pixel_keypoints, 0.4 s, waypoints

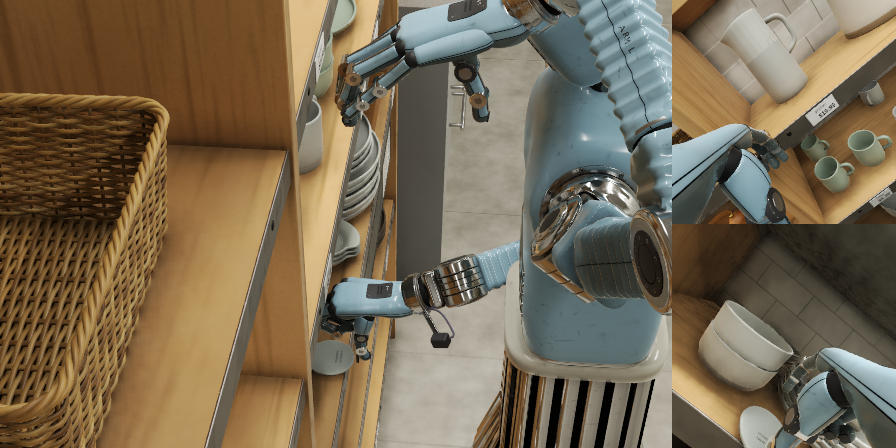R -9 192 1795, -22 74 64, -97 -25 -5, 62, tips 16 31 127, 16 148 128, 7 69 82, -10 63 71, -21 61 63. L 85 -123 1170, 3 77 63, 99 6 -12, 108, tips 16 -23 126, 25 -155 127, 7 -155 127, -11 -156 122, -28 -156 103. Camera 1325, -3 -77 -63

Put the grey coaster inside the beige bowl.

R512626514520711513469691513t500499500i500500500m500500500r500500500l501500500 L581170500
